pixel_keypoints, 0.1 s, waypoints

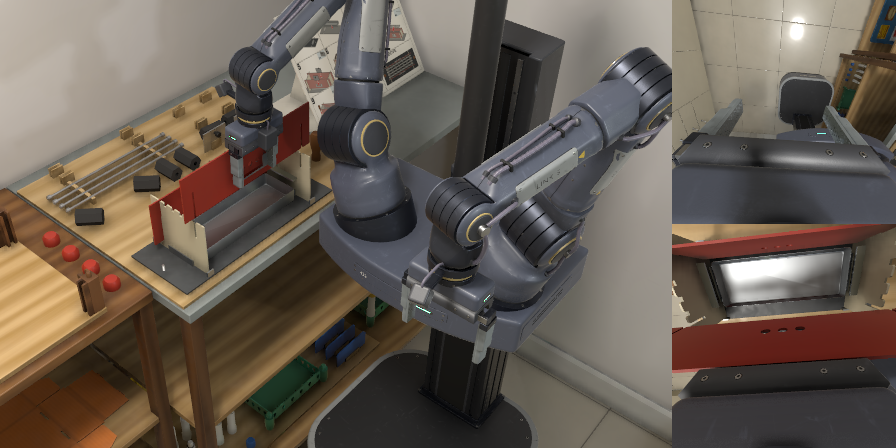R -158 -105 1667, -5 75 66, 64 -48 59, 80. L 153 154 1220, -2 76 65, -77 -42 48, 110. Base. Camera 1178, 2 -76 -64

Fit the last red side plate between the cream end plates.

R419346502402437504435407500 L614568500569628500644694500 B500499500
